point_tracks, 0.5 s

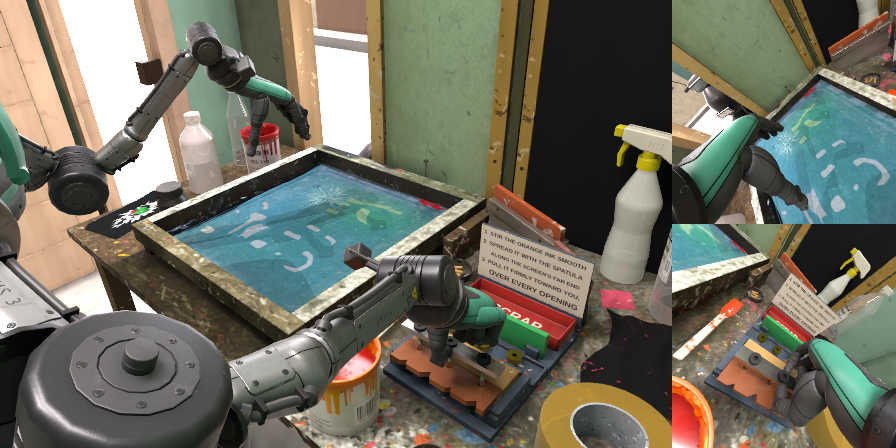R 159 171 702, 8 84 53, 70 -43 57, 8, tips 17 31 107, 18 62 108, 6 45 63, -10 43 56, -22 41 51. L -107 -155 988, 7 86 51, -81 35 -48, 96, tips 15 12 123, 21 -106 124, 4 -106 125, -13 -107 122, -28 -104 102. Base. Camera 597, -7 -86 -51
0: (457.9, 280.4, 0.638)
1: (448.1, 357.0, 0.694)
2: (459.8, 345.2, 0.710)
3: (0.017, 0.031, 0.107)
4: (0.018, 0.062, 0.108)
5: (0.006, 0.045, 0.063)
6: (-0.010, 0.043, 0.056)
7: (-0.022, 0.041, 0.051)
10: (269.9, 76.7, 0.927)
11: (250.8, 149.2, 0.960)
12: (304.0, 132.5, 1.016)
13: (0.015, 0.012, 0.123)
14: (0.021, -0.106, 0.124)
15: (0.004, -0.106, 0.125)
16: (-0.013, -0.107, 0.122)
17: (-0.028, -0.104, 0.102)
base: (0.000, 0.000, 0.000)

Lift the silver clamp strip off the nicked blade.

0: (470.1, 276.3, 0.643)
1: (460.8, 350.3, 0.702)
2: (469.1, 341.9, 0.714)
3: (0.018, 0.037, 0.104)
4: (0.019, 0.054, 0.105)
6: (-0.010, 0.044, 0.056)
7: (-0.021, 0.041, 0.052)
10: (269.8, 76.7, 0.927)
11: (250.8, 149.2, 0.960)
12: (304.0, 132.5, 1.016)
